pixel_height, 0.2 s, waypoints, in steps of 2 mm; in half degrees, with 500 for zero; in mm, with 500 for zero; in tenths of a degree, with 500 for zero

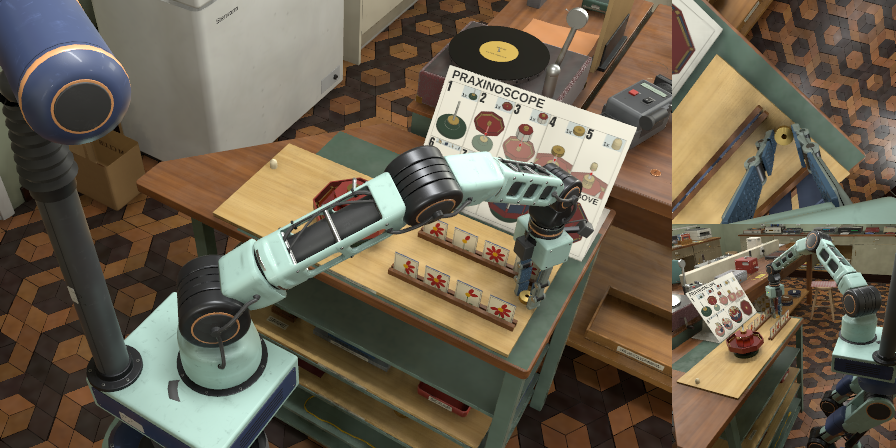R 390 1161 991, 1 100 -1, 42 -1 -91, 29. Base. Camera 1996, 0 70 71, 100 0 0

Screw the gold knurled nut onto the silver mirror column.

R526290420500500500471 B500500500
